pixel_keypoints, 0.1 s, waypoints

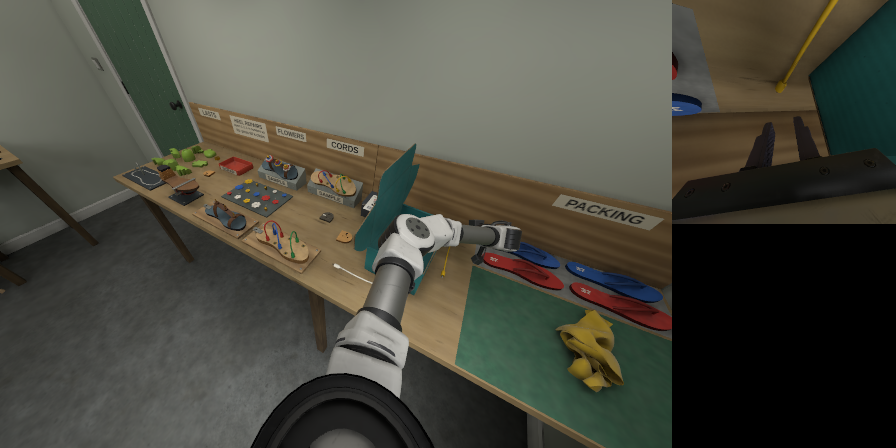R 468 25 844, -1 -7 100, -100 2 -1, 27. Base. Camera 663, 0 -74 -67

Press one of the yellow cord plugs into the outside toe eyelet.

R641515514626509511614509512 B500500500
